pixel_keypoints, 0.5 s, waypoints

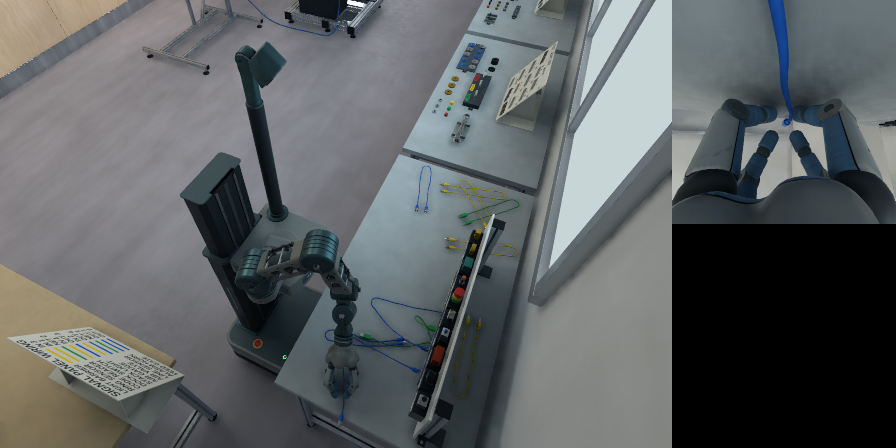R 16 537 1287, -4 99 10, 67 10 -74, 31, tips 0 -25 157, 26 0 157, 0 24 157, -24 0 157. Base. Camera 1385, -1 -59 -81

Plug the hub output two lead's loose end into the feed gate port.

R506687475498737478510749472t500500500i501500500m500501501r498500501 B500500500
